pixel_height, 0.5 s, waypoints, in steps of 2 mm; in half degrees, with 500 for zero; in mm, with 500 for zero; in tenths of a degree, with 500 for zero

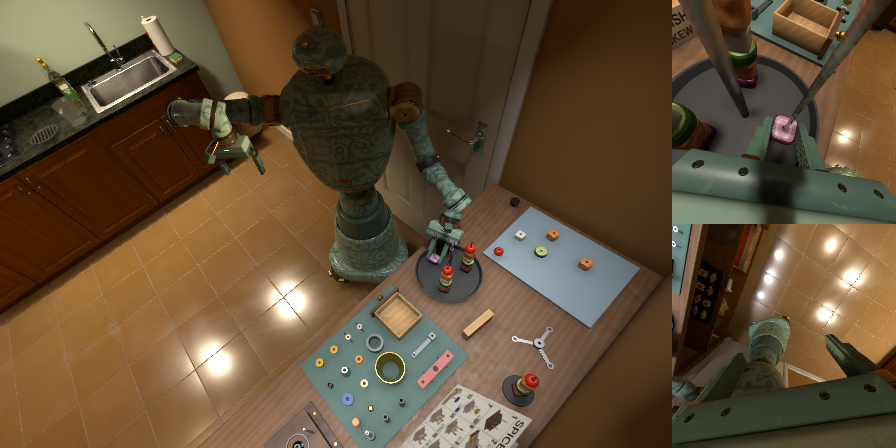R -424 700 757, 0 100 0, -99 0 16, 110. L 150 1085 599, -40 71 -58, -82 0 57, 32. Base. Camera 1980, -15 80 58, 98 19 0

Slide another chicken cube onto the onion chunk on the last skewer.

R243169640 L435256445500499500514 B500500500
